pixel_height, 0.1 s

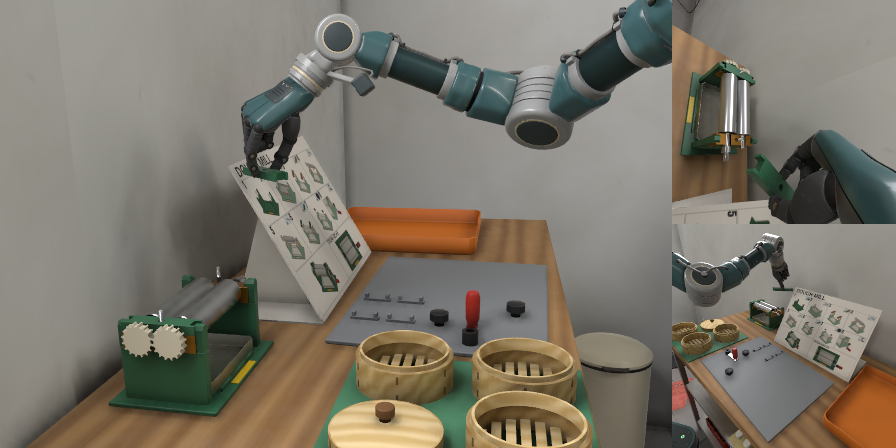R -114 162 1040, -22 93 31, -81 1 -59, 9, tips 15 30 124, 15 64 125, 7 45 63, -10 42 56, -22 41 51. Base. Camera 429, -1 24 97, 100 3 0

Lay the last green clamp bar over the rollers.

R247173262498482500491t502519494i503481494m500500500r500500500l501499501 B500500500
